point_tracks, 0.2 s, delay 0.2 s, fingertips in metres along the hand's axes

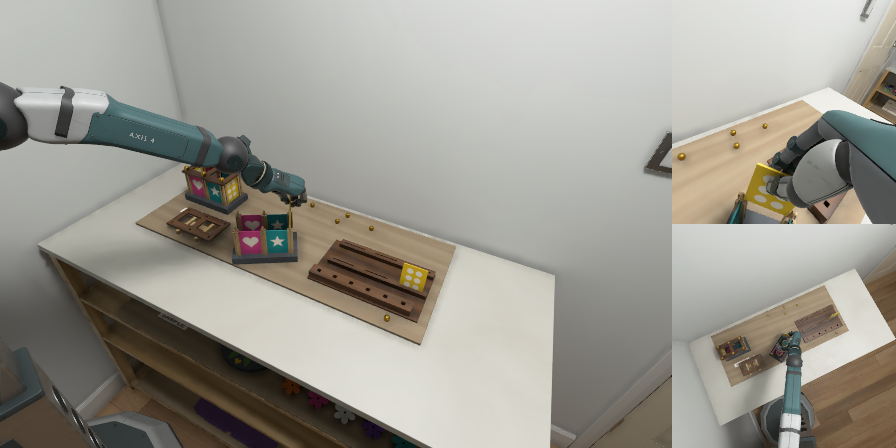R -117 -61 949, -6 42 91, 100 6 4, 0, tips 14 39 124, 24 51 125, 6 53 125. Base. Camera 724, 4 -79 -62
0: (286.9, 174.3, 0.840)
1: (285.8, 199.2, 0.949)
2: (293.6, 199.6, 0.950)
3 thumb: (0.014, 0.039, 0.124)
4 index: (0.024, 0.051, 0.125)
5 middle: (0.006, 0.053, 0.125)
base: (0.000, 0.000, 0.000)

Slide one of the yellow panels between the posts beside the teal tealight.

0: (287.1, 177.1, 0.842)
1: (285.9, 201.6, 0.950)
2: (293.7, 202.1, 0.951)
3 thumb: (0.015, 0.048, 0.121)
4 index: (0.022, 0.045, 0.123)
5 middle: (0.006, 0.049, 0.124)
